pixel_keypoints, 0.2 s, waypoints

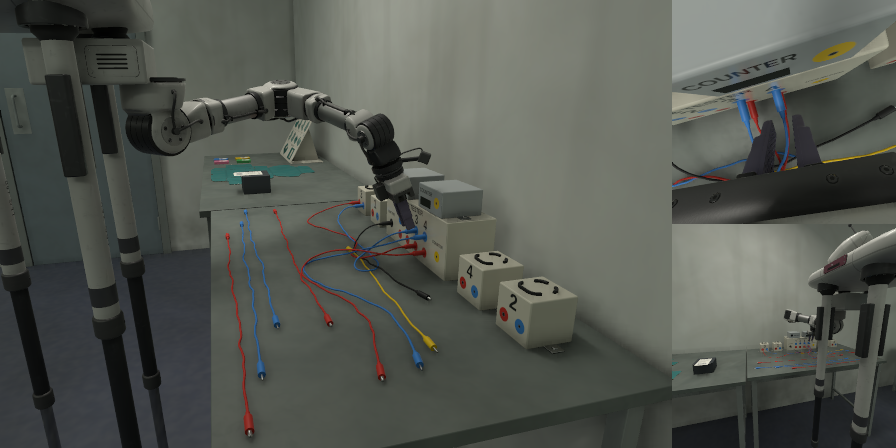R 166 -4 1064, 36 87 34, 20 28 -94, 21. Base. Camera 1239, -1 -96 -29

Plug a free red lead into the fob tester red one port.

R541416481557484478561491476
